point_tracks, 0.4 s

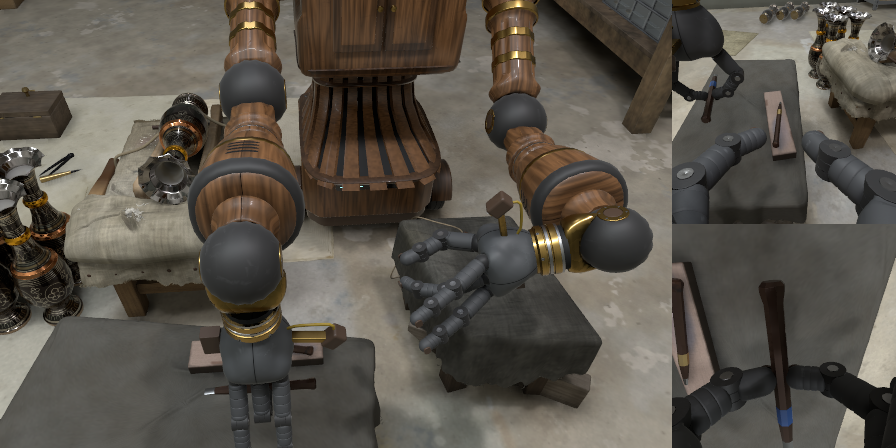R -85 206 607, 0 73 68, 9 68 -73, 6, tips 0 -14 128, 23 87 141, 0 9 130, -23 87 141. L 98 59 627, -95 18 27, 11 -62 78, 26, tips 0 23 145, 23 -102 129, 0 -21 147, -23 -102 129. Camera 684, 0 -73 -68
0: (255.0, 333.6, 0.526)
1: (266.0, 380.4, 0.617)
2: (265.7, 399.6, 0.598)
3: (0.000, -0.014, 0.128)
4: (0.023, 0.087, 0.141)
5: (0.000, 0.009, 0.130)
6: (-0.023, 0.087, 0.141)
10: (509.7, 254.0, 0.594)
11: (411.4, 256.9, 0.645)
12: (411.8, 281.6, 0.609)
13: (0.000, 0.023, 0.145)
14: (0.023, -0.102, 0.129)
15: (0.000, -0.021, 0.147)
16: (-0.023, -0.102, 0.129)

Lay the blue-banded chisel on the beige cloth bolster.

0: (251.1, 313.5, 0.501)
1: (263.1, 367.3, 0.591)
2: (262.7, 382.5, 0.576)
3: (0.000, -0.009, 0.125)
5: (0.000, 0.000, 0.125)
10: (517.4, 233.3, 0.570)
11: (414.6, 238.0, 0.621)
12: (415.2, 262.7, 0.585)
13: (0.000, 0.022, 0.145)
14: (0.023, -0.102, 0.130)
16: (-0.023, -0.103, 0.129)
